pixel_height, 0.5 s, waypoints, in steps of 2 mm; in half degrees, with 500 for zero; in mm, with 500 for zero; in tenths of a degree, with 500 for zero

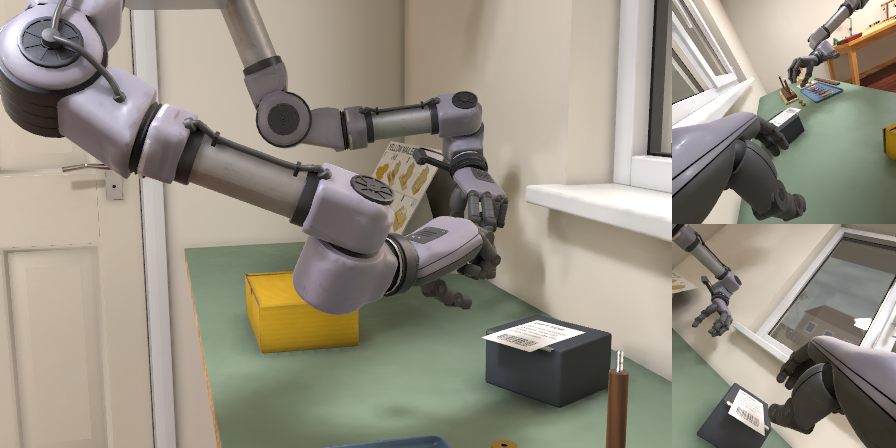R 156 219 897, 58 67 47, 53 -74 42, 29, tips 15 25 124, 22 69 125, 5 69 125, -11 40 66, -27 37 60. L 207 240 1258, -17 95 -26, -28 21 94, 62, tips 15 -8 124, 24 -86 125, 5 -85 125, -11 -40 66, -27 -38 59. Base. Camera 1180, 0 16 99, 100 1 0

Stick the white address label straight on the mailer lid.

R482327452508500490501t500500500i500500500m500500500r500500500l500500500 L464243470500500500501t500500500i500499499m500500500r500500500l500500499 B500500500
